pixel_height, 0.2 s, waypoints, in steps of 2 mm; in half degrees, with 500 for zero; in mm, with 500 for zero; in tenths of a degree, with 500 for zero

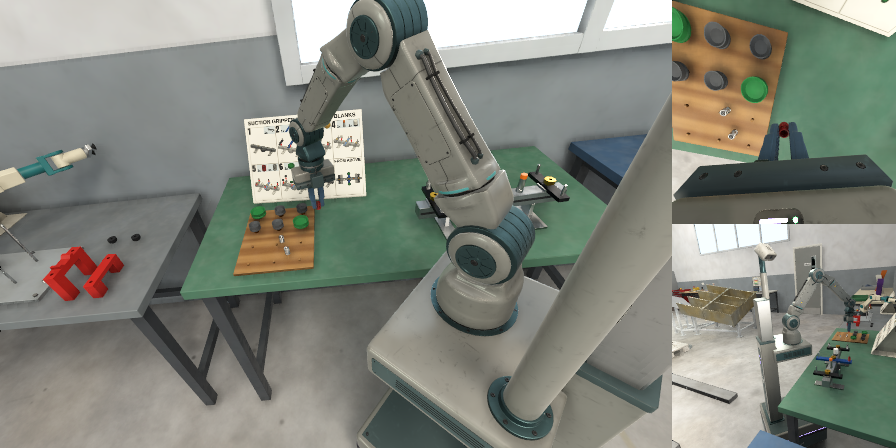R -104 529 757, -1 100 0, 94 0 35, 13. Base. Camera 1451, -6 63 77, 100 9 0

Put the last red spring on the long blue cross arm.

R336191471500500499487 B500500500
